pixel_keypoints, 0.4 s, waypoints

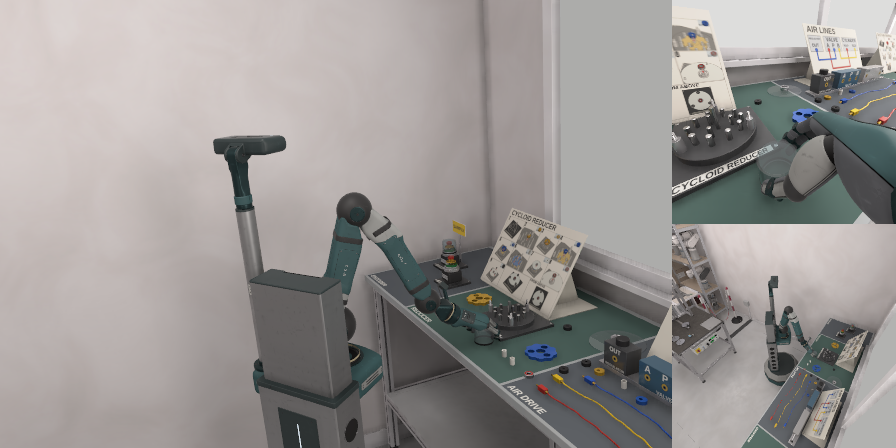R 454 332 1833, 41 55 73, 85 6 -53, 51, tips 15 14 124, 22 79 125, 4 79 125. Base. Camera 906, -11 -96 -28

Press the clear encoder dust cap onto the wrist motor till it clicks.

R635610506635635504652638509t504542487i498471493m501484496 B500500500
